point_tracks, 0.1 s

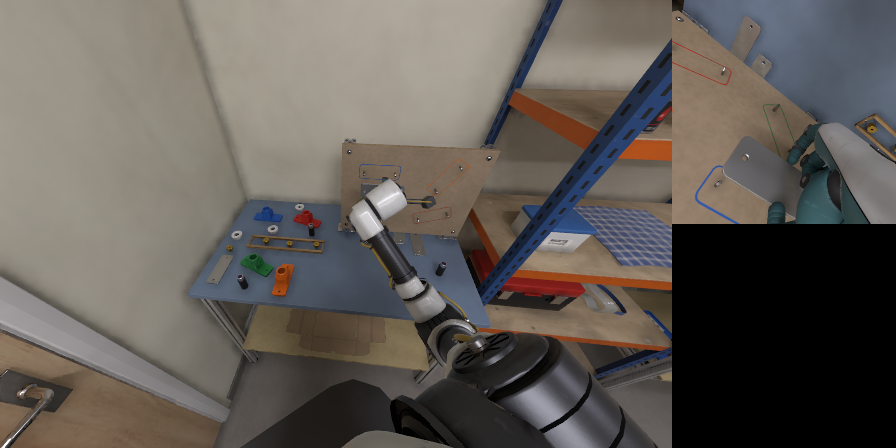R 149 -106 714, 10 -67 74, 0 74 67, 28, tips 17 18 108, 17 77 108, 7 45 63, -10 43 56, -22 42 51. Base. Head -30 42. Camera 1544, 0 -74 -67
0: (383.9, 213.7, 0.626)
1: (382.8, 183.3, 0.698)
2: (380.7, 195.9, 0.730)
3: (0.017, 0.018, 0.108)
4: (0.017, 0.077, 0.108)
5: (0.007, 0.045, 0.063)
6: (-0.010, 0.043, 0.056)
7: (-0.022, 0.042, 0.051)
base: (0.000, 0.000, 0.000)
head: (-0.521, 0.732)

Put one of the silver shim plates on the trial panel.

0: (381.8, 209.9, 0.634)
1: (380.5, 182.3, 0.712)
2: (379.2, 190.9, 0.734)
3: (0.017, 0.034, 0.102)
4: (0.019, 0.060, 0.102)
5: (0.007, 0.045, 0.062)
7: (-0.021, 0.042, 0.051)
base: (0.000, 0.000, 0.001)
